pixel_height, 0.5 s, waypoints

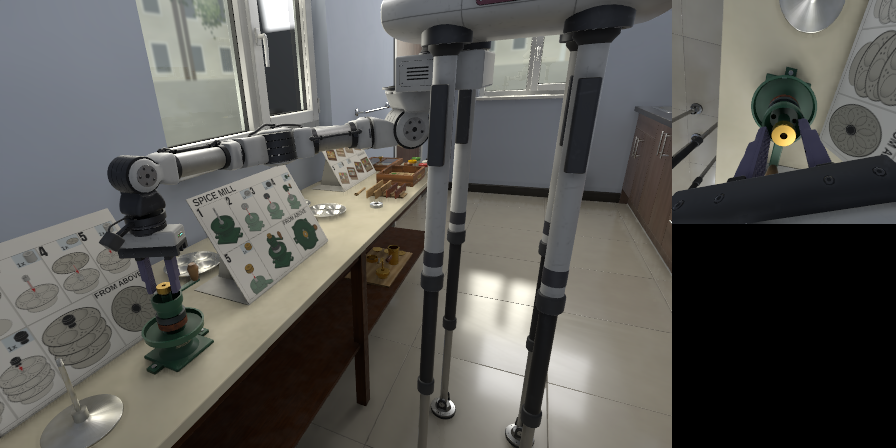R -359 357 639, 0 100 0, -100 0 2, 37. Base. Camera 515, -2 36 93, 100 6 0

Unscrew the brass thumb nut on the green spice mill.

R163285157501523500463 B500500500
